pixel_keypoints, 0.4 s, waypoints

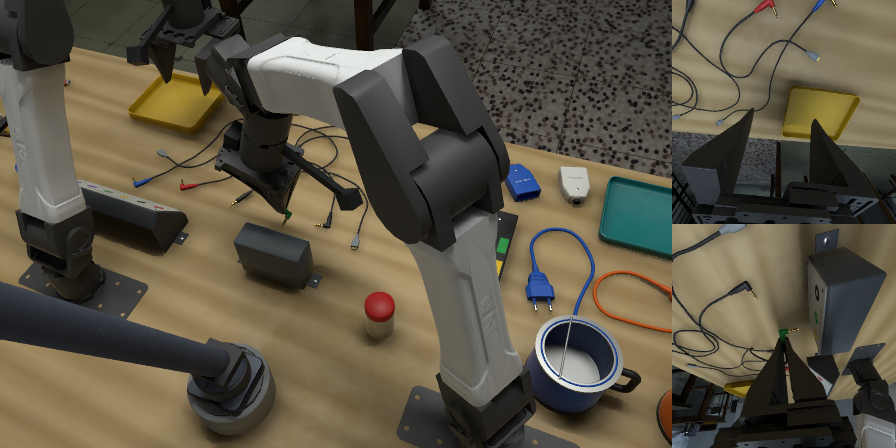R -77 -26 781, -22 49 84, -40 74 -54, 6. L -247 -233 894, 5 60 80, -90 -33 30, 75. Camera 659, -8 -61 -78

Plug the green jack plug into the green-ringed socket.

R461407498451473496445489500
